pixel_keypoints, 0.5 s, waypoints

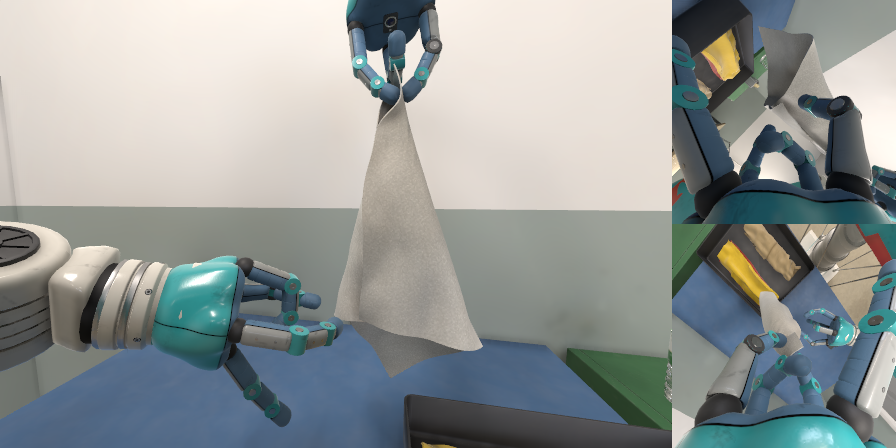R 62 -127 243, 10 99 -14, -98 12 15, 0, tips 0 -5 122, 98 0 106, 0 6 122, 17 0 79. L -15 84 239, 89 20 40, -39 -11 91, 39, tips 0 29 123, 98 0 107, 0 -23 123, 17 0 79. Base. Head 9 6. Camera 324, 0 -100 -10

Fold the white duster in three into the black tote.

R548145500t500504498i499500500m500494497r500500501 L345632474482619493508664473t500500500i500500500m500500500r500500500 B500500501
